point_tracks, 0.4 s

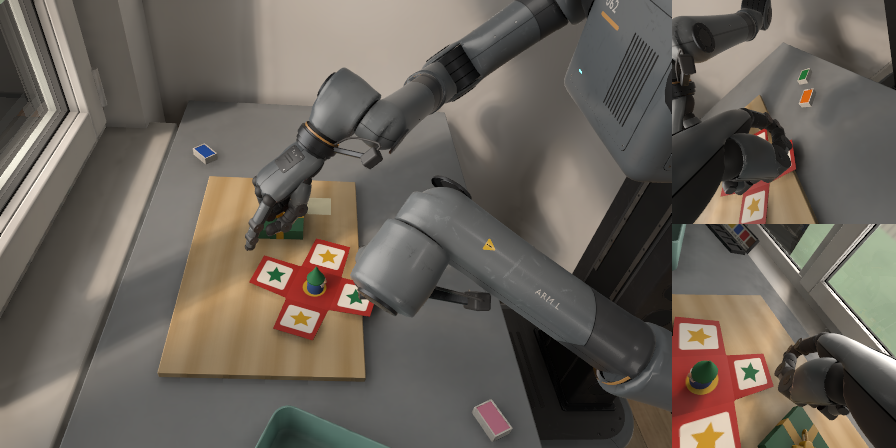R -80 5 831, -5 73 69, -88 29 -37, 0, tips 35 78 94, 30 110 121, 6 40 65, -13 37 60. L 64 113 704, -7 72 69, -3 69 -72, 0, tips 36 -79 94, 30 -112 120, 6 -40 66, -13 -36 65. Base. Camera 653, 6 -72 -69
0: (283.0, 165.1, 0.749)
1: (290.0, 224.1, 0.835)
2: (278.3, 227.8, 0.828)
3: (0.035, 0.078, 0.094)
4: (0.030, 0.110, 0.121)
5: (0.006, 0.040, 0.065)
6: (-0.013, 0.037, 0.060)
10: (396.4, 245.3, 0.621)
11: (383.3, 313.3, 0.697)
12: (382.7, 301.3, 0.711)
13: (0.036, -0.079, 0.094)
14: (0.030, -0.112, 0.120)
15: (0.006, -0.040, 0.066)
16: (-0.013, -0.036, 0.065)
base: (0.000, 0.000, 0.000)

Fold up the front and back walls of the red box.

0: (281.2, 169.9, 0.756)
1: (288.3, 227.9, 0.842)
2: (276.7, 231.6, 0.835)
10: (394.8, 252.8, 0.630)
11: (382.0, 319.2, 0.706)
12: (381.5, 307.2, 0.720)
13: (0.036, -0.077, 0.094)
14: (0.029, -0.110, 0.120)
15: (0.006, -0.040, 0.065)
16: (-0.013, -0.037, 0.060)
